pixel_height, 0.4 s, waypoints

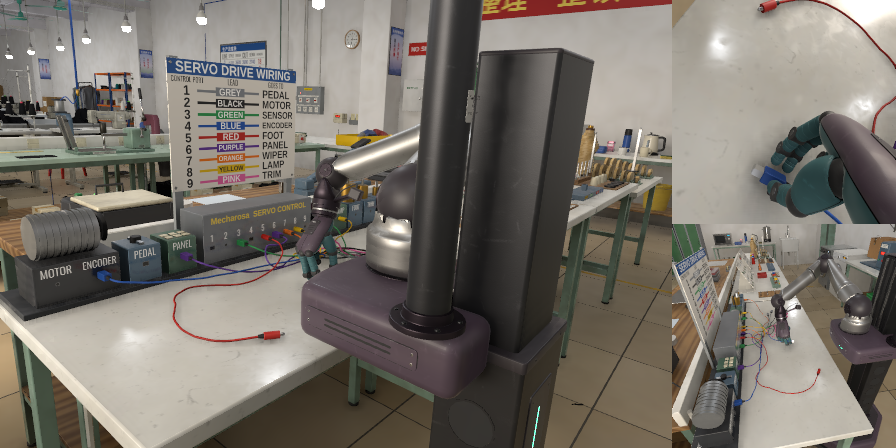R -4 380 1001, 35 93 6, -73 31 -61, 15, tips 15 31 125, 24 61 126, 6 61 125, -10 40 66, -21 39 60. Base. Camera 403, 1 25 97, 100 -4 0

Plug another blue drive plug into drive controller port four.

R329276021493501508499t500500500i500500500m500500500r500500500l500500500 B500500500
